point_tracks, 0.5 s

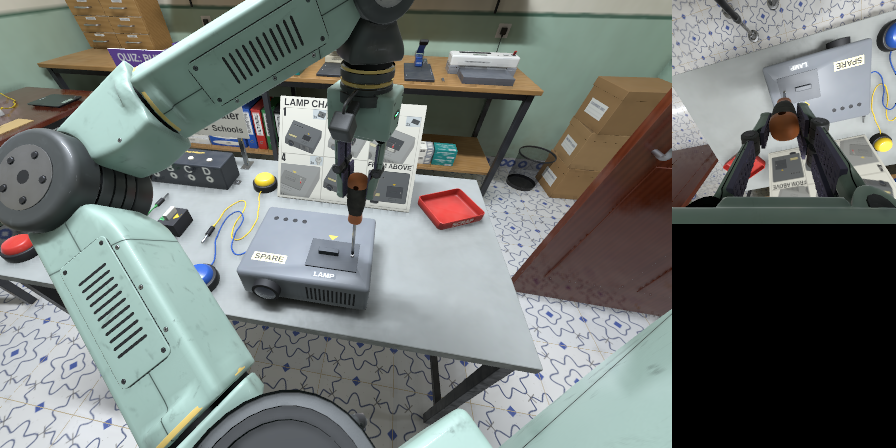R 36 -64 423, 0 71 71, -91 -30 29, 31. Base. Head -27 45. Camera 540, 0 -71 -71
0: (363.4, 108.1, 0.338)
1: (372.6, 187.6, 0.415)
2: (342.9, 179.6, 0.430)
base: (0.000, 0.000, 0.000)
head: (-0.470, 0.784)

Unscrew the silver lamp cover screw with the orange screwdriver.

0: (363.7, 112.1, 0.343)
1: (363.6, 184.1, 0.431)
2: (352.2, 187.5, 0.425)
